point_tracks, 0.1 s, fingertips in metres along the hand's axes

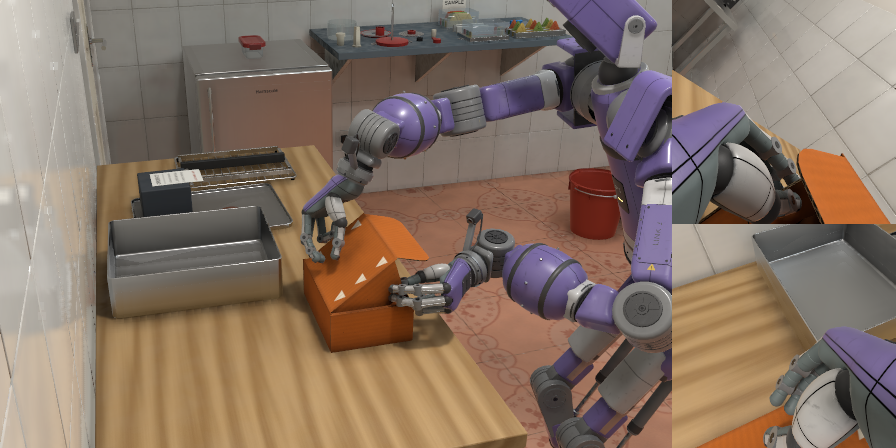R -17 51 1355, 7 98 -19, -84 16 51, 19, tips 15 30 124, 23 63 125, 6 64 125, -10 40 66. L 101 110 1299, -99 13 -5, -10 -45 89, 0, tips 16 -39 124, 24 -54 125, 6 -53 126, -10 -42 60. Base. Camera 752, 0 -90 -43
0: (320.5, 185.0, 1.378)
1: (334.8, 250.9, 1.345)
2: (316.1, 254.1, 1.365)
3 thumb: (0.015, 0.030, 0.124)
4 index: (0.023, 0.063, 0.125)
5 middle: (0.006, 0.064, 0.125)
6 ring: (-0.010, 0.040, 0.066)
10: (466.9, 280.3, 1.305)
11: (394.7, 286.5, 1.308)
12: (396.8, 292.9, 1.290)
13 thumb: (0.016, -0.039, 0.124)
14 index: (0.024, -0.054, 0.125)
15 middle: (0.006, -0.053, 0.126)
16 ring: (-0.010, -0.042, 0.060)
base: (0.000, 0.000, 0.000)

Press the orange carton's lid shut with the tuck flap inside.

0: (320.6, 184.2, 1.378)
1: (334.9, 250.0, 1.346)
2: (316.1, 253.2, 1.366)
10: (466.9, 280.4, 1.305)
11: (394.7, 286.6, 1.308)
12: (396.8, 292.9, 1.290)
13 thumb: (0.017, -0.045, 0.123)
14 index: (0.024, -0.053, 0.125)
15 middle: (0.006, -0.049, 0.124)
